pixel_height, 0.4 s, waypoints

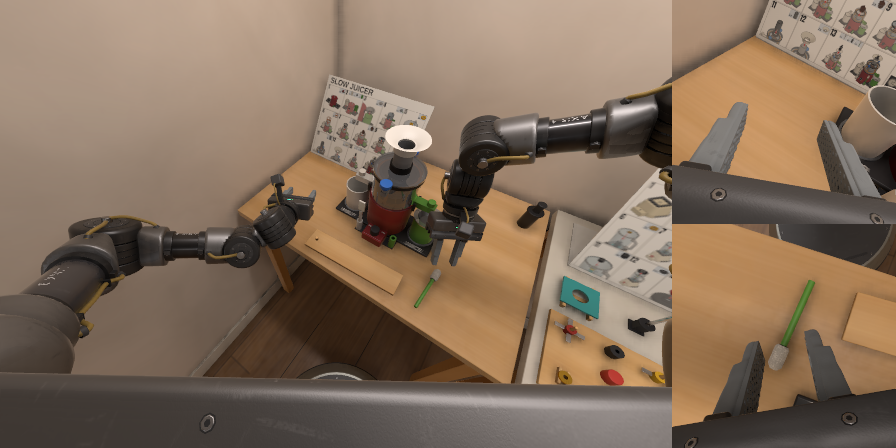R 265 532 288, -3 92 -40, -100 0 7, 35. L -101 522 505, 17 40 90, 98 -1 -18, 60. Base. Head 1 53. Camera 669, 0 80 60, 100 0 0

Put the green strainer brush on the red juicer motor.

R435274080484555506500 L301192147 B500500500
